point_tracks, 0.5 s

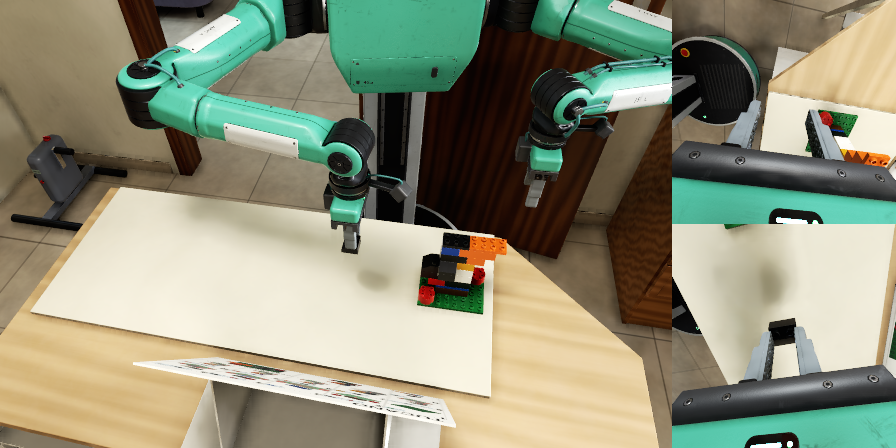R 31 22 959, 6 68 73, -23 72 -66, 24. L 377 -66 994, 5 69 72, -21 72 -67, 52. Base. Camera 877, -5 -68 -73
0: (349.4, 187.6, 0.872)
1: (354.0, 226.4, 0.974)
2: (349.1, 243.8, 0.945)
10: (545.7, 138.8, 0.908)
11: (531.1, 201.7, 0.971)
12: (529.4, 176.8, 1.018)
base: (0.000, 0.000, 0.000)

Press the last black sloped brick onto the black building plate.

0: (431.2, 168.8, 0.820)
1: (426.4, 216.7, 0.914)
2: (425.4, 224.8, 0.900)
10: (545.7, 139.3, 0.909)
11: (531.1, 202.0, 0.972)
12: (529.5, 177.1, 1.020)
